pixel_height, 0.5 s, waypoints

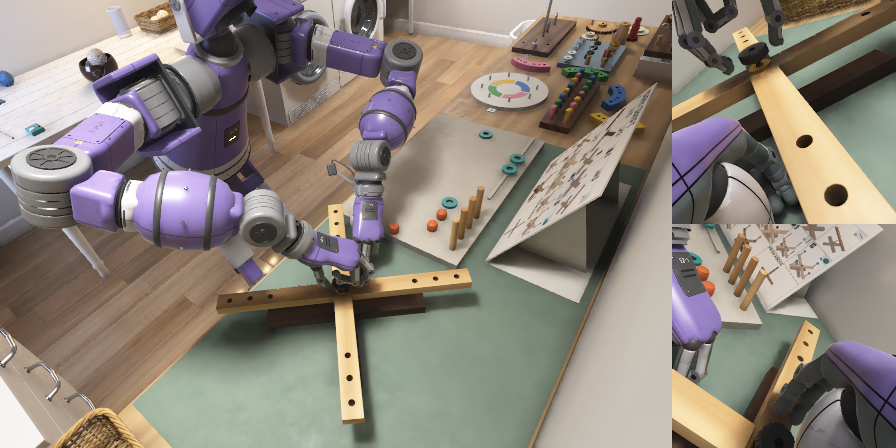R -53 625 488, 1 100 0, 100 -1 7, 46, tips 15 16 124, 24 77 125, 6 78 125, -10 41 66. L -24 716 631, -17 98 -1, -5 0 100, 20, tips 15 -29 124, 23 -64 125, 6 -65 125, -10 -40 66. Base. Camera 736, -7 70 71, 99 10 0

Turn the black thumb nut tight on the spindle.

R341279110500411501501t499499500i500500500r500500499 L357253019500500500499t500500500i500500500m500501500r500500500 B500500500
